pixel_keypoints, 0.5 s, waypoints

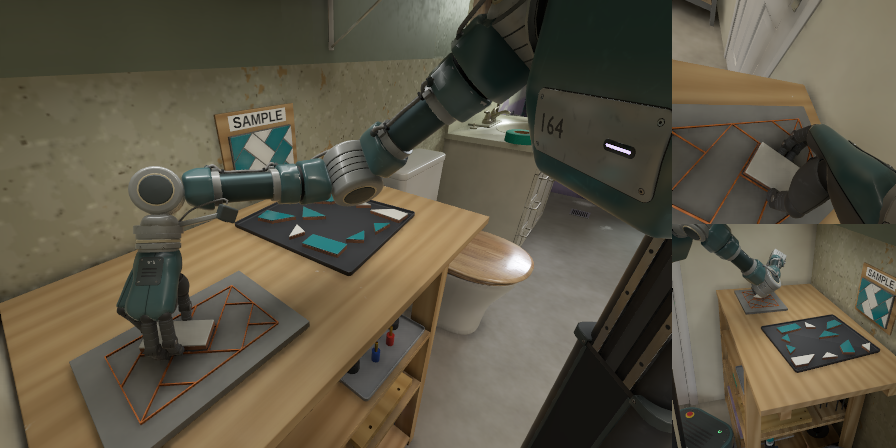R -250 172 491, -2 82 57, 5 57 -82, 45, tips 15 16 124, 24 76 125, 6 76 125, -11 43 56, -22 42 51. Base. Camera 424, -1 -87 -49

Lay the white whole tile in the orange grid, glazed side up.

R321579511349644491338682513t501512499i500494499m500495499r500500500l500500500 B500500500
